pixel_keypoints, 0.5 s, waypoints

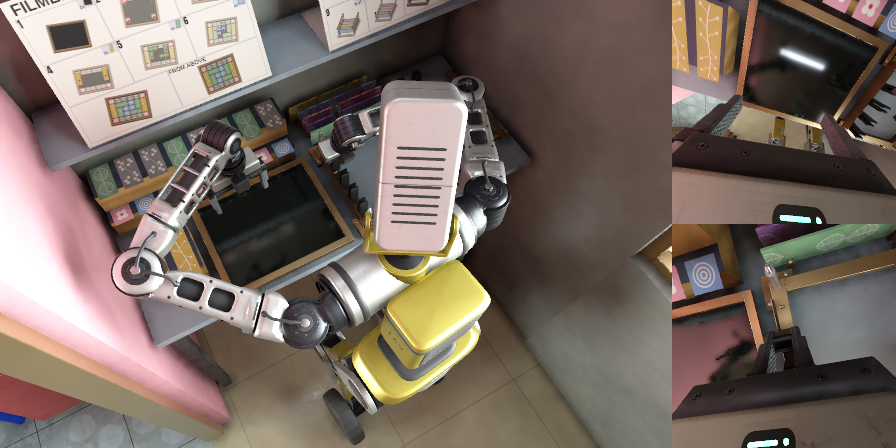R -3 -182 1366, -16 16 97, 88 -42 21, 21. L -216 -66 1158, 1 46 89, 83 -51 25, 110. Base. Camera 2049, -1 -46 -89

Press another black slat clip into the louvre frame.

R505385516495407516501403513 L395411500 B500500500
